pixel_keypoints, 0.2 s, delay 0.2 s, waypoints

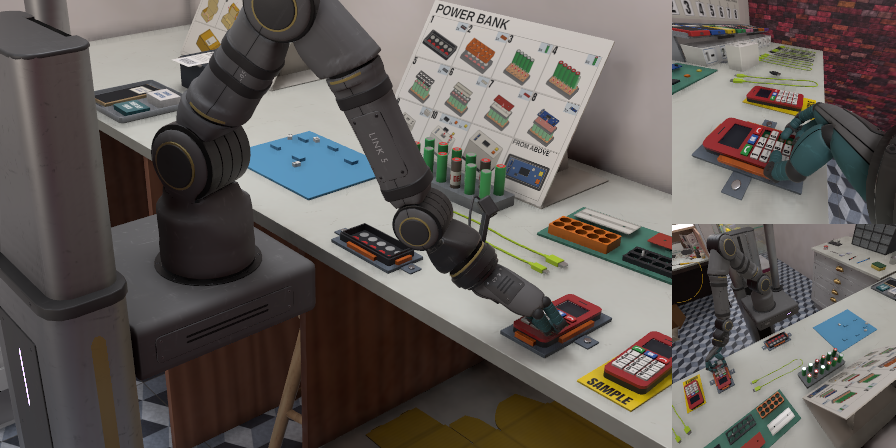R 269 129 1156, 50 56 66, 55 37 -74, 12, tips 15 19 91, 16 52 92, 5 36 58. Base. Camera 640, 0 -90 -44

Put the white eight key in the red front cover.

R689546508697640499712654502t500501500i500501500m500500500 B500500500
